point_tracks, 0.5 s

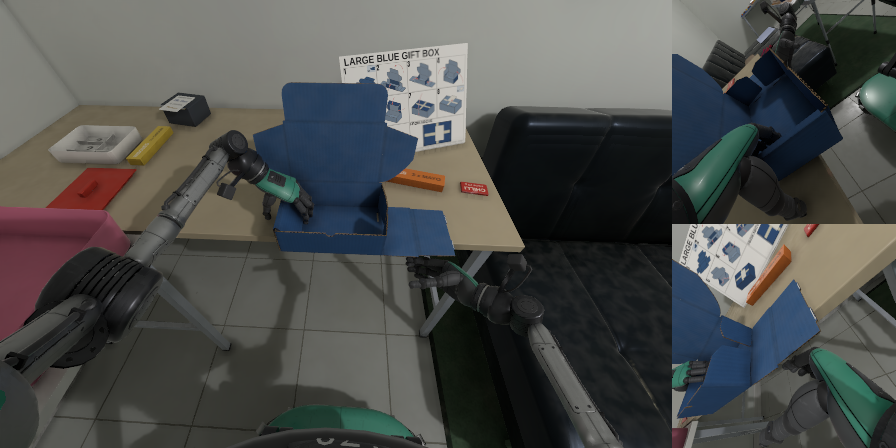R 180 111 619, -98 -4 20, 20 -36 91, 91, tips 15 -7 124, 21 97 127, 4 101 125, -12 101 121, -28 101 104. L -127 -18 689, -5 62 78, -100 -7 -1, 83, tips 15 2 125, 21 -96 125, 4 -97 125, -13 -96 121, -28 -97 106. Base. Head 3 45. Camera 1332, -1 -65 -76
0: (467.7, 274.5, 0.596)
1: (414.0, 284.2, 0.569)
2: (410.8, 258.9, 0.670)
3: (0.015, -0.007, 0.124)
4: (0.021, 0.097, 0.127)
5: (0.004, 0.101, 0.125)
6: (-0.012, 0.101, 0.121)
7: (-0.028, 0.101, 0.104)
10: (281.1, 181.8, 0.595)
11: (266.1, 214.8, 0.688)
12: (305.9, 217.5, 0.690)
13: (0.015, 0.002, 0.125)
14: (0.021, -0.096, 0.125)
15: (0.004, -0.097, 0.125)
16: (-0.013, -0.096, 0.121)
17: (-0.028, -0.097, 0.106)
base: (0.000, 0.000, 0.000)
head: (0.061, 0.779)

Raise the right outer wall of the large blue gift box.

0: (473.2, 264.6, 0.570)
1: (417.1, 274.8, 0.547)
2: (413.3, 251.1, 0.641)
3: (0.015, -0.003, 0.124)
4: (0.021, 0.099, 0.126)
5: (0.004, 0.096, 0.125)
6: (-0.012, 0.096, 0.121)
7: (-0.028, 0.098, 0.106)
10: (282.4, 184.9, 0.602)
11: (265.9, 217.2, 0.693)
12: (305.5, 220.5, 0.697)
14: (0.020, -0.095, 0.126)
15: (0.003, -0.098, 0.127)
17: (-0.028, -0.098, 0.106)
